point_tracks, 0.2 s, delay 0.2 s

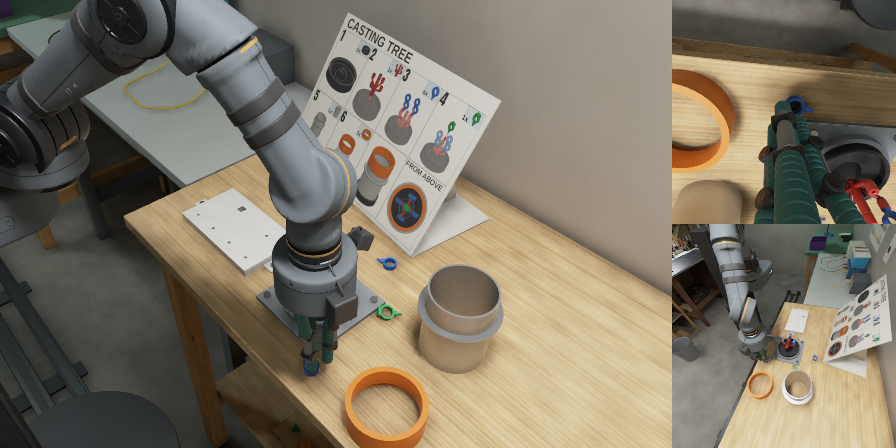R -27 181 814, -1 75 66, -100 1 -3, 13. Base. Camera 1575, 1 -75 -66
0: (314.6, 295.9, 0.734)
1: (327.7, 353.6, 0.814)
2: (303.9, 354.1, 0.813)
base: (0.000, 0.000, 0.000)

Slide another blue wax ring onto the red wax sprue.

0: (313.4, 295.8, 0.735)
1: (326.4, 353.5, 0.815)
2: (302.5, 353.9, 0.814)
